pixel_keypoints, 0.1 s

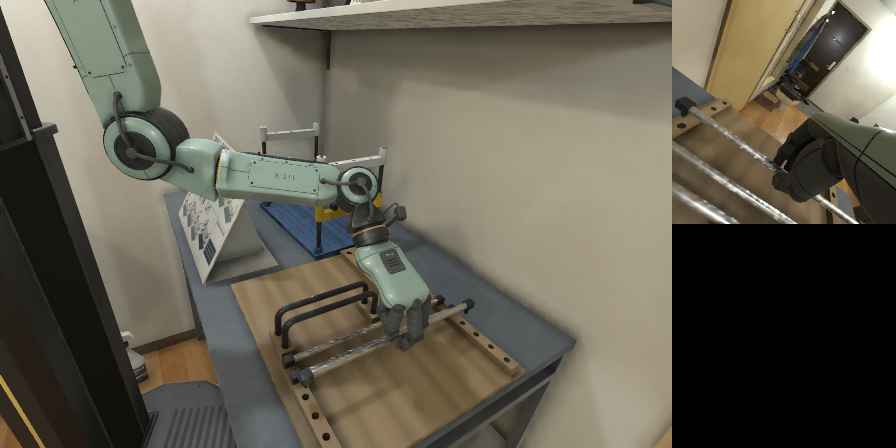R 112 191 592, 0 92 40, 49 35 -80, 7, tips 19 43 148, 30 68 150, 7 69 149, -13 51 68. Base. Camera 524, 5 -88 -46

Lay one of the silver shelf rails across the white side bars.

R569567493559650489566660498t502516495i498491497m500494497r500501500 B500500500
